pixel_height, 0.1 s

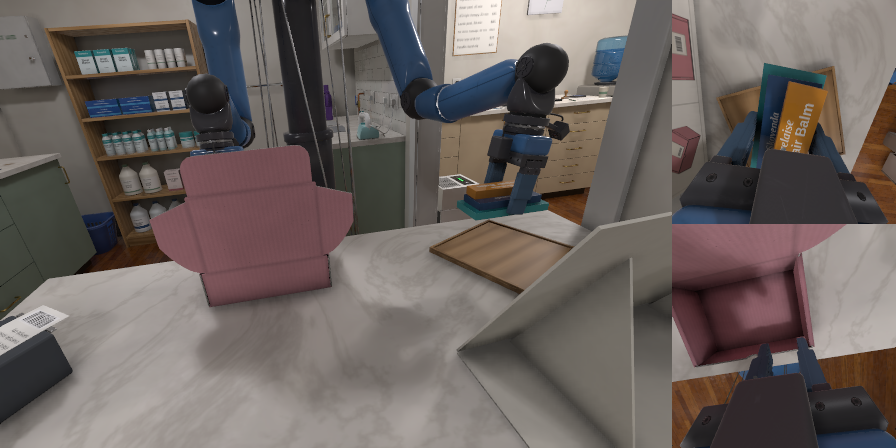R -240 235 636, 3 98 -20, -99 0 -16, 35. L 294 237 585, -16 99 -4, -16 1 99, 68. Base. Camera 378, -3 41 91, 100 8 0

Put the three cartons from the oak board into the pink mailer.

R227208143 L502199141500500500494 B493453500
